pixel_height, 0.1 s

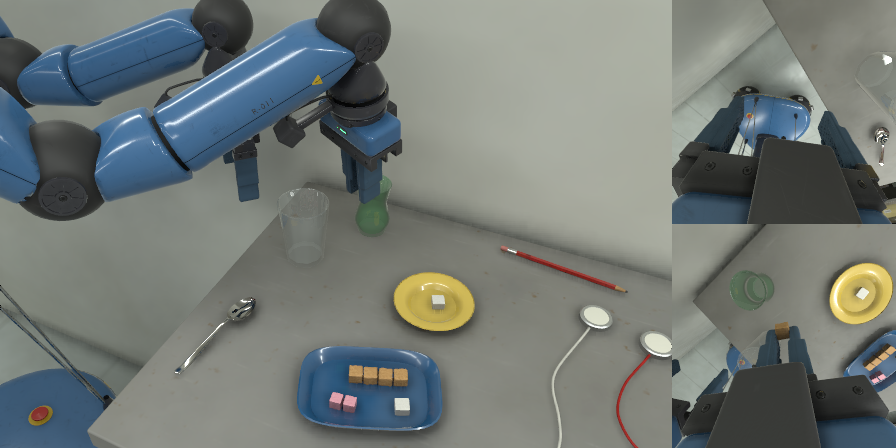R 35 457 647, 8 98 17, 62 9 -78, 15. L -141 510 756, 0 100 0, 34 0 -94, 94. Camera 589, 0 63 78, 100 0 0

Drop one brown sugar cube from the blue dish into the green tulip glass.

R367169130503484494485 L239172079
